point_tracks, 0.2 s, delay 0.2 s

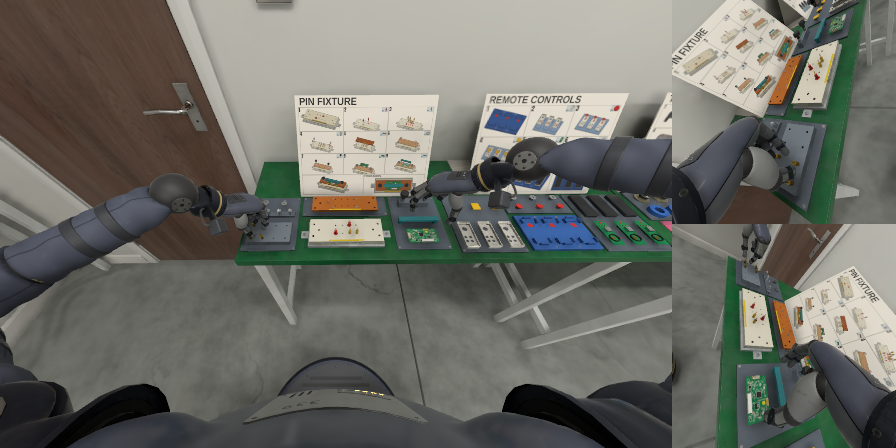R 243 -28 569, 0 61 79, -83 -45 35, 74, tips 15 2 125, 23 91 125, 7 91 125, -10 40 66, -22 39 59. L -208 15 598, 0 62 79, -70 57 -44, 7, tips 15 -31 125, 16 -62 126, 6 -44 74, -10 -40 66, -22 -39 59. Base. Head 0 52. Camera 1347, 0 -62 -79
0: (449.6, 174.7, 0.474)
1: (449.0, 220.0, 0.553)
2: (413.0, 204.1, 0.585)
3: (0.015, 0.002, 0.125)
4: (0.023, 0.091, 0.125)
5: (0.007, 0.091, 0.125)
6: (-0.010, 0.040, 0.066)
7: (-0.022, 0.039, 0.059)
10: (242.6, 196.7, 0.504)
11: (252.9, 231.5, 0.593)
12: (261.4, 225.7, 0.604)
13: (0.015, -0.031, 0.125)
14: (0.016, -0.062, 0.126)
15: (0.006, -0.044, 0.074)
16: (-0.010, -0.040, 0.066)
17: (-0.022, -0.039, 0.059)
base: (0.000, 0.000, 0.000)
head: (0.000, 0.908)

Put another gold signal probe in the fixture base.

0: (449.6, 174.7, 0.474)
1: (449.0, 219.9, 0.553)
2: (413.0, 204.1, 0.585)
3: (0.015, 0.002, 0.124)
7: (-0.021, 0.039, 0.059)
10: (243.4, 198.0, 0.510)
11: (253.5, 232.3, 0.598)
12: (261.9, 226.6, 0.610)
17: (-0.021, -0.039, 0.059)
head: (-0.002, 0.908)
